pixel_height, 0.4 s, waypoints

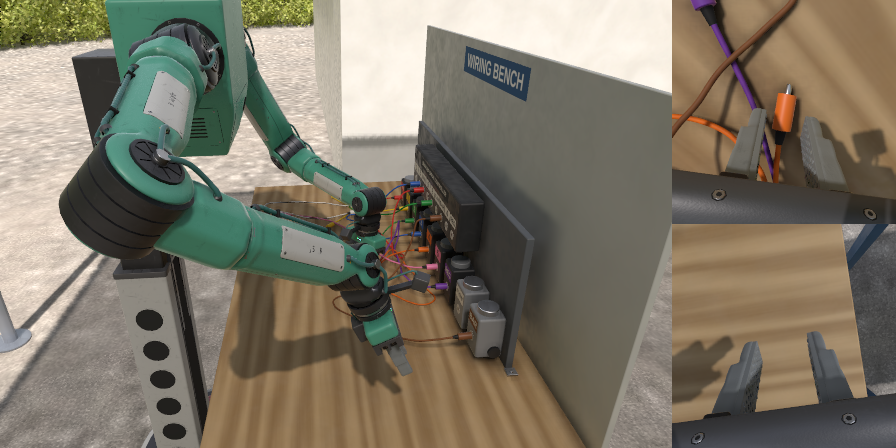R 103 581 660, 42 91 3, 8 0 -100, 36. L 62 715 1168, -7 100 -4, -65 -1 76, 28. Base. Camera 755, -1 44 90, 100 2 0

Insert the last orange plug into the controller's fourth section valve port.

R401358174 L362276024502501498500 B500500500
